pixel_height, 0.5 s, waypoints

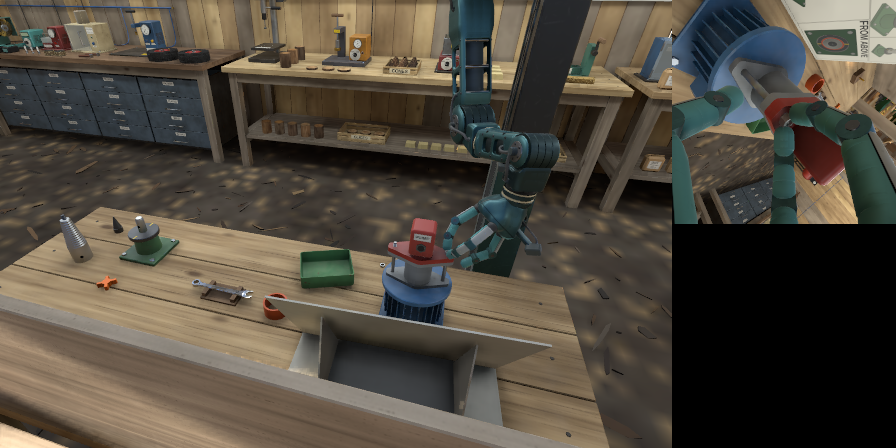R 243 488 616, -69 72 -5, -72 -69 -5, 33, tips 0 -46 152, 12 7 153, -12 7 153. Base. Camera 692, -1 56 83, 100 1 0

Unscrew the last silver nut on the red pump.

R452245213501444500495t500500500i495498498m502499498 B500500500
